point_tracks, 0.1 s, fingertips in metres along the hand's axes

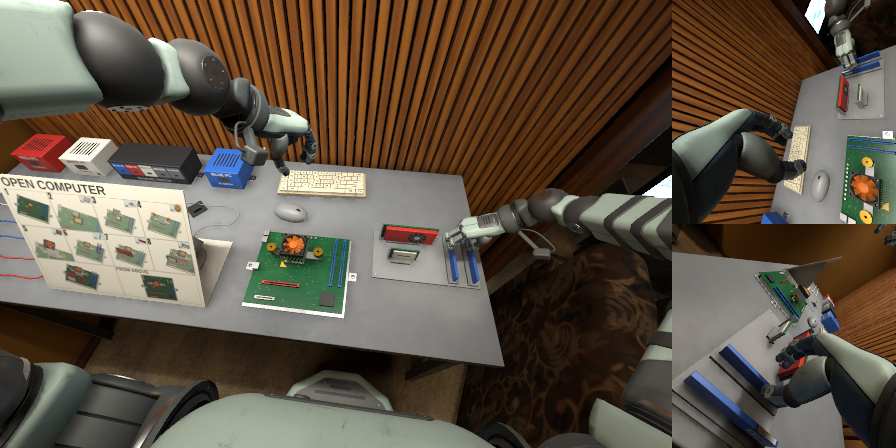R 316 58 662, -10 56 82, -99 -16 -1, 34, tips 13 16 104, 20 63 105, 5 63 105, -9 34 55. L -70 -105 453, 1 54 84, -71 59 -38, 32, tips 13 -17 104, 20 -62 105, 5 -62 105, -8 -34 55. Base. Head 7 54. Camera 650, 0 -58 -81
0: (486.9, 218.4, 0.564)
1: (470.2, 247.5, 0.663)
2: (449.2, 244.1, 0.662)
3 thumb: (0.013, 0.016, 0.104)
4 index: (0.020, 0.063, 0.105)
5 middle: (0.005, 0.063, 0.105)
6 ring: (-0.009, 0.034, 0.055)
10: (282.6, 96.4, 0.352)
11: (283.0, 170.0, 0.443)
12: (306.3, 154.8, 0.463)
13 thumb: (0.013, -0.017, 0.104)
14 index: (0.020, -0.062, 0.105)
15 middle: (0.005, -0.062, 0.105)
16 ring: (-0.008, -0.034, 0.055)
base: (0.000, 0.000, 0.000)
head: (0.121, 0.949)

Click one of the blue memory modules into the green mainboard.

0: (486.6, 218.8, 0.565)
1: (469.1, 247.6, 0.664)
2: (449.9, 244.6, 0.663)
3 thumb: (0.013, 0.019, 0.104)
4 index: (0.020, 0.059, 0.105)
5 middle: (0.005, 0.060, 0.105)
10: (282.7, 96.4, 0.352)
11: (283.1, 170.0, 0.443)
12: (306.3, 154.9, 0.463)
15 middle: (0.004, -0.062, 0.105)
base: (0.000, 0.000, -0.001)
